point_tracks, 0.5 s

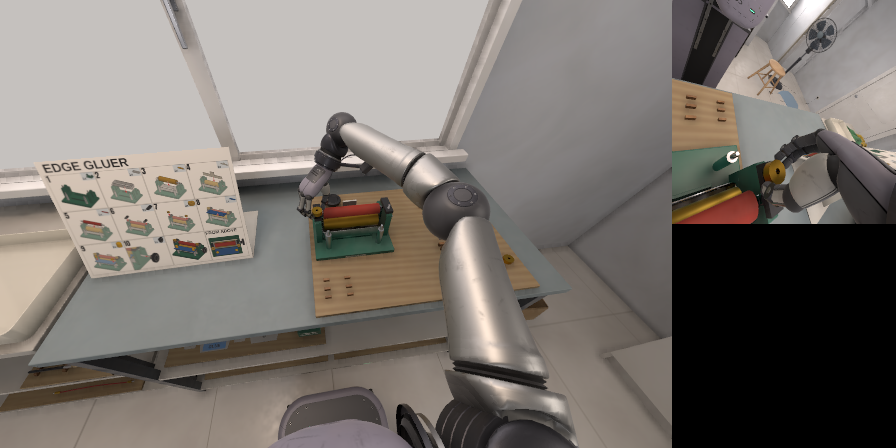R -50 -35 576, 0 66 75, -74 51 -44, 27, tips 13 20 104, 20 60 105, 5 60 105, -8 34 55. Base. Head -8 49. Camera 1330, 0 -66 -75
0: (311.9, 170.2, 0.485)
1: (322.7, 204.9, 0.586)
2: (308.3, 213.7, 0.565)
3: (0.013, 0.020, 0.104)
4: (0.020, 0.060, 0.105)
5: (0.005, 0.060, 0.105)
6: (-0.008, 0.034, 0.055)
base: (0.000, 0.000, 0.000)
head: (-0.148, 0.849)

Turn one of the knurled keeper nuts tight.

0: (312.1, 170.4, 0.485)
1: (320.4, 205.8, 0.584)
2: (310.9, 213.3, 0.566)
3: (0.013, 0.028, 0.102)
4: (0.020, 0.053, 0.104)
5: (0.005, 0.053, 0.104)
6: (-0.008, 0.034, 0.054)
